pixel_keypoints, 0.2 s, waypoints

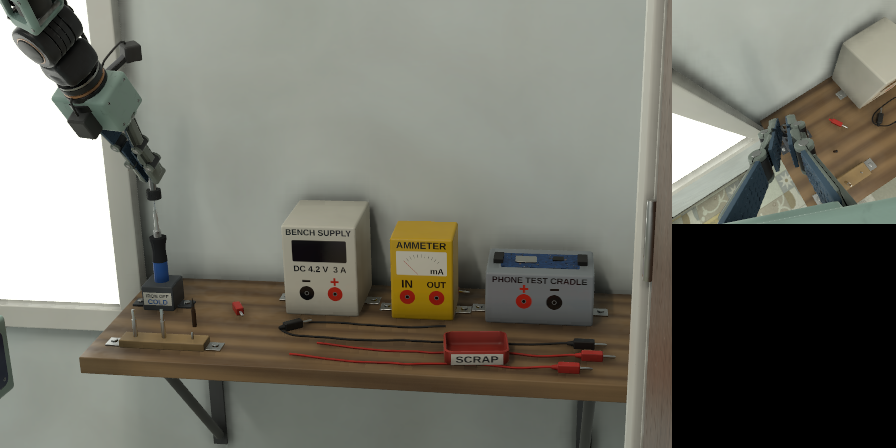R -274 -81 1633, 33 58 74, 87 13 -48, 9. Base. Camera 664, -4 -94 -33

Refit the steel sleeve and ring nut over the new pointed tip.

R273351503307428503319431504 B500500500
